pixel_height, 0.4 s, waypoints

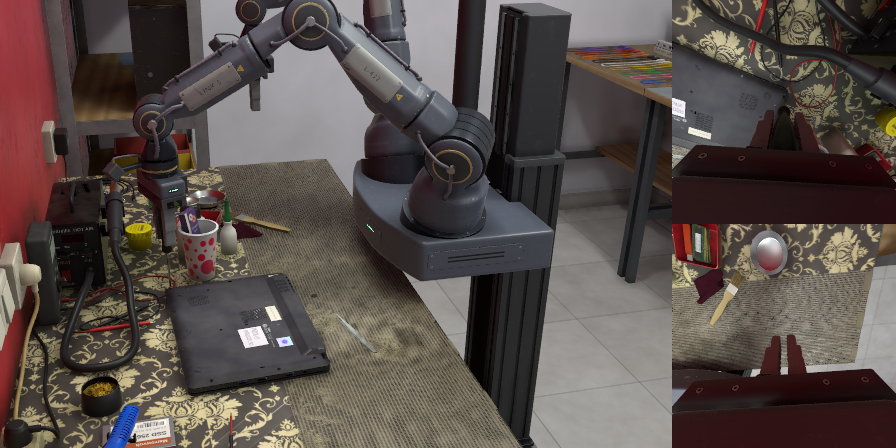R -186 514 1837, 0 100 0, -24 0 97, 8. L -307 617 1327, 1 100 0, -57 0 82, 26. Base. Camera 747, 0 41 91, 100 -1 0

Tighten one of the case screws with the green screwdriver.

R254104233500500500501 L165234130499397500474 B500500500
